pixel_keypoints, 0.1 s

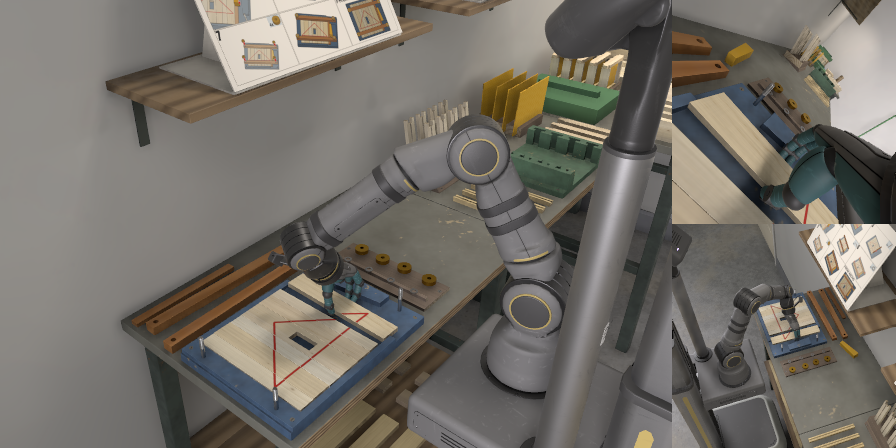R 9 148 1225, 1 85 53, 66 -40 63, 37, tips 13 14 104, 17 64 105, 3 64 105. Base. Camera 807, -1 -85 -53

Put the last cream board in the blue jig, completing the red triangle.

R503538500497625504511609497t502516497i501490499m500496499 B500500500
